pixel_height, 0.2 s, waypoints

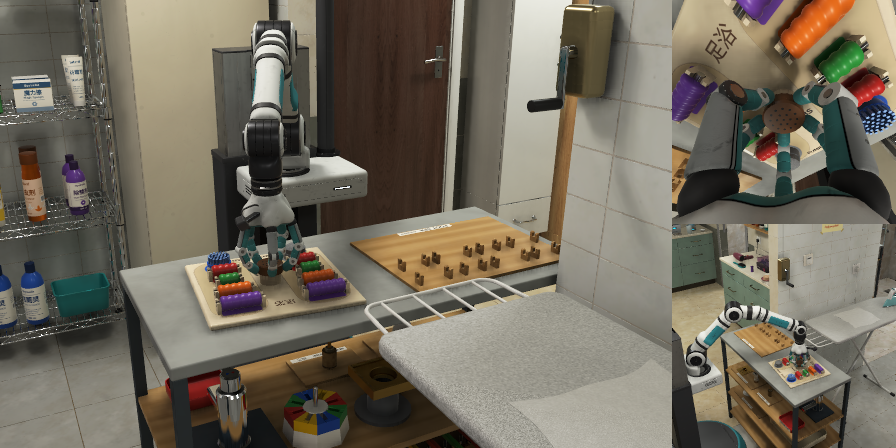R -134 546 1272, 0 100 0, -23 0 97, 47, tips 0 -32 146, 30 -10 146, 19 25 147, -19 26 147, -30 -10 147. Base. Camera 598, 0 34 94, 100 0 0

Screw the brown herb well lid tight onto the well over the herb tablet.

R269263050500499500503t500498500i501500500m500501500r499502500l498500501 B500500500
